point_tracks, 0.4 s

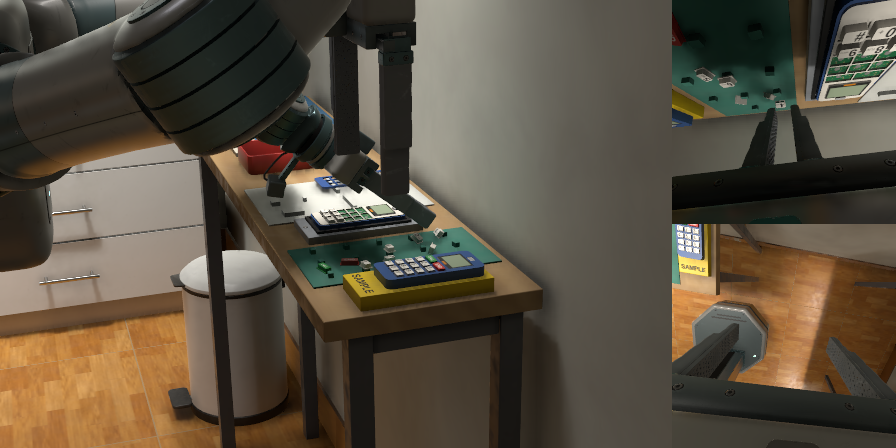R 32 -60 1056, 3 94 34, 30 32 -90, 128. L 119 -14 1567, 77 52 37, -26 -28 93, 21. Camera 555, -3 -94 -34
0: (366.1, 32.4, 1.016)
1: (344.6, 139.9, 1.123)
2: (395.9, 181.5, 0.990)
10: (354.2, 167.1, 1.523)
11: (415.1, 209.2, 1.586)
12: (424.6, 217.0, 1.548)

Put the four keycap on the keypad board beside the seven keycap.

0: (365.7, 31.4, 1.016)
1: (344.4, 139.0, 1.123)
2: (395.4, 180.6, 0.990)
10: (361.6, 177.9, 1.525)
11: (425.7, 215.1, 1.587)
12: (435.2, 223.0, 1.549)
